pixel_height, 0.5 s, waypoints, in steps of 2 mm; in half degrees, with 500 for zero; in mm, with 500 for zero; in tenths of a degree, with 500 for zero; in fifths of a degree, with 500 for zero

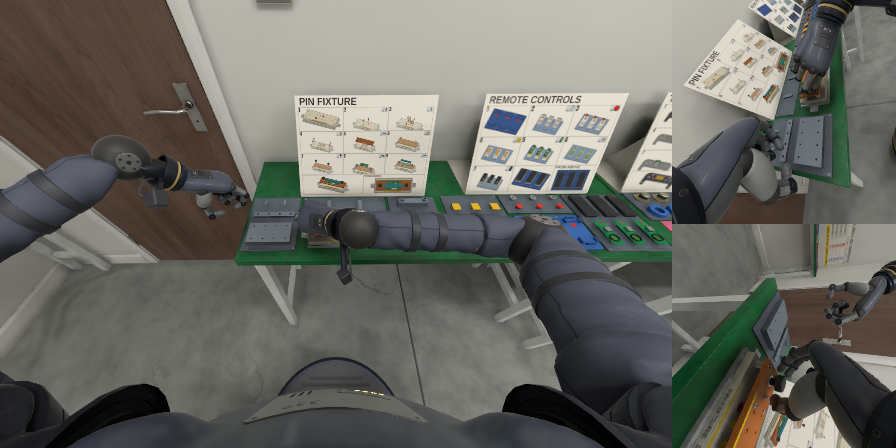R -49 474 380, 8 71 70, -99 0 11, 34, tips 15 22 124, 24 72 125, 6 71 125, -10 41 66, -21 39 59. L -262 423 367, 0 100 0, -81 1 -58, 11, tips 18 -28 106, 17 -66 108, 7 -43 74, -10 -40 66, -21 -39 59. Base. Head 0 52. Camera 1347, 0 79 62, 100 0 0

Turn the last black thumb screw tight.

R317220437499499501484t500508500i500490500m500492500l500500500 L230211462500500500501t500500500i500500500m500500500r500500500l500500500 B500500500 E499500
